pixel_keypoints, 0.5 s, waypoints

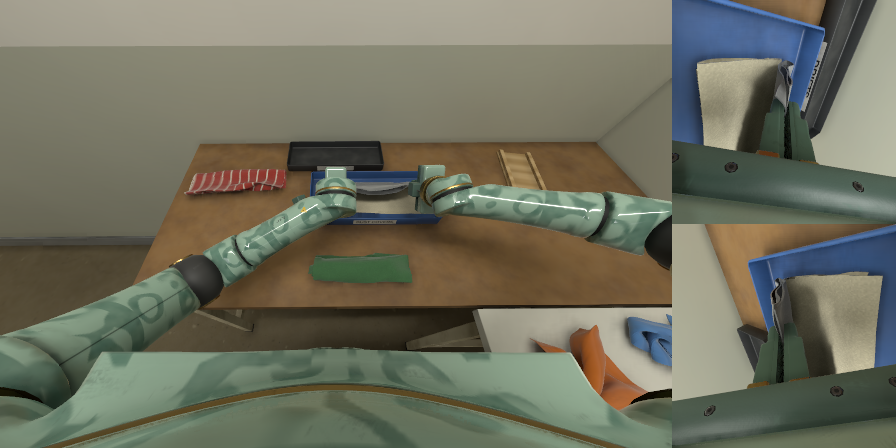R 224 -110 629, 1 -28 96, 2 96 28, 3. L -1 -104 626, 0 -27 96, 0 -96 -27, 3. Base. Head 0 58. Camera 547, 0 -53 -85

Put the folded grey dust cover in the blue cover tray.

R594464507578452511578460506 L499468507499455511499463506 B500500500 E500500
